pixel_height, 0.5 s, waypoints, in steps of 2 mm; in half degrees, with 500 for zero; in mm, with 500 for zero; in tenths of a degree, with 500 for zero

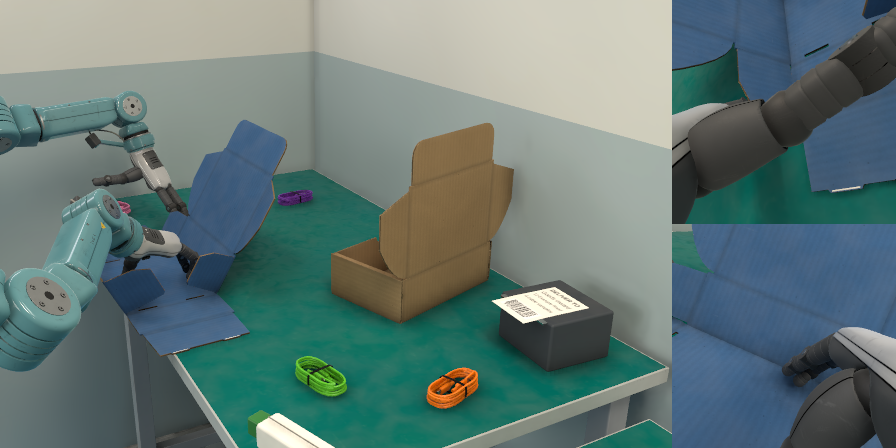R -309 555 1217, -16 90 40, 87 -7 49, 96, tips 15 -9 123, 21 102 125, 4 102 125. L -392 549 1520, -21 97 13, -82 -24 51, 96, tips 122 -1 32, 26 -143 97, 4 -153 102. Base. Camera 1374, 0 35 94, 100 0 0

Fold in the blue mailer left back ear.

R157285402498500502485t498506501i500500500m498500501 L128217414501500502500t500501501i501499499m500500500 B500500500
